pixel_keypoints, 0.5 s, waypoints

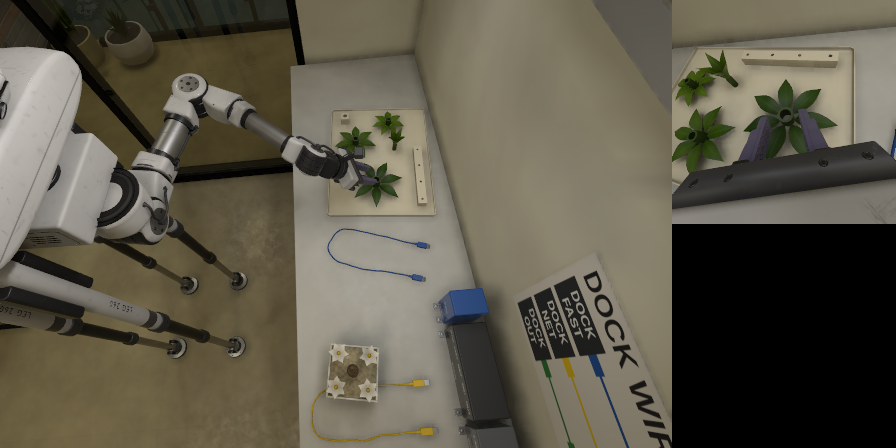R 99 -147 989, 72 6 69, 33 85 -42, 41. Base. Camera 906, -5 -43 -90

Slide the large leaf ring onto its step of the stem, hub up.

R511423537 B500500500
